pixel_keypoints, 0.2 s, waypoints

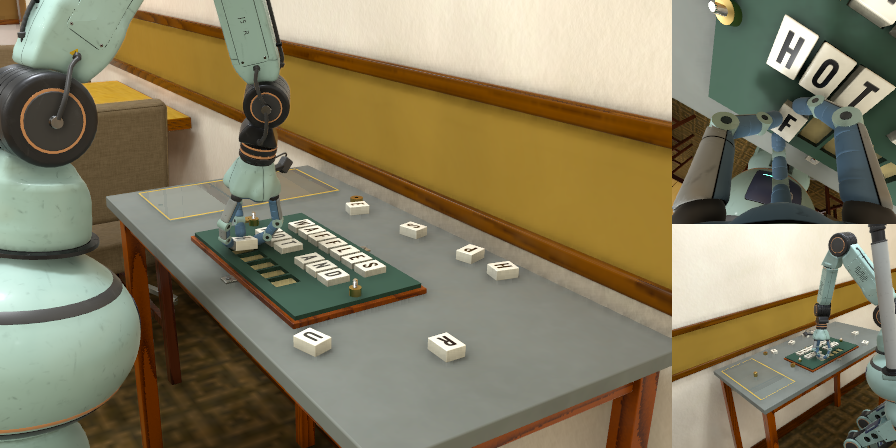R -160 22 1298, -21 86 46, 45 50 -74, 26, tips 0 -11 139, 24 6 145, -26 7 145. Base. Camera 498, 0 -94 -34

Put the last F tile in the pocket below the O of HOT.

R417432494401509501412534499t500497500i502500500m499502500 B500500500
